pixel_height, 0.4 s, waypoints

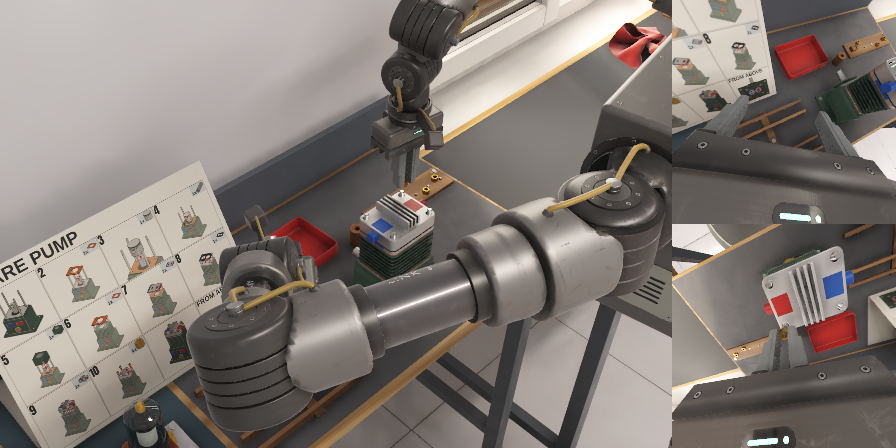R 116 893 1095, 0 100 0, -81 0 -59, 12. L -91 932 896, -10 75 66, 99 0 15, 94. Camera 1128, 0 67 74, 100 0 0

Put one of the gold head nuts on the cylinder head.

R402180228499500500497 L272279196500500500500
